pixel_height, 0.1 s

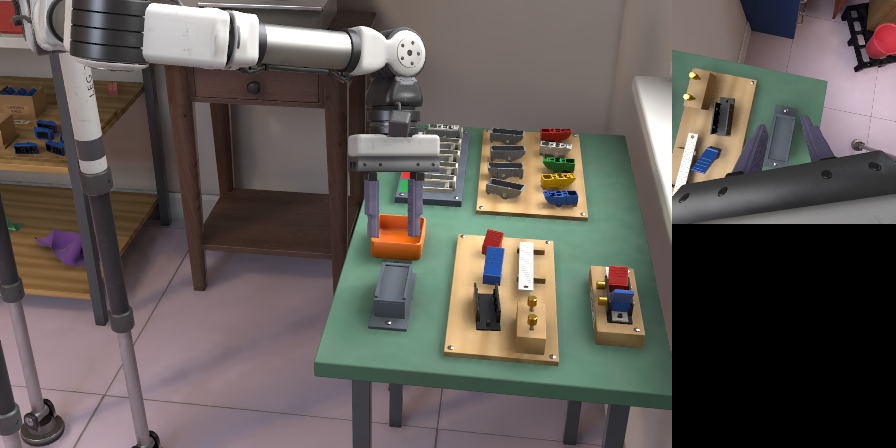R 64 629 1090, -1 90 -44, -97 -13 -23, 44. Base. Camera 760, -1 50 87, 100 2 0

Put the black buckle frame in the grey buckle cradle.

R425242109492512495500 B500500500
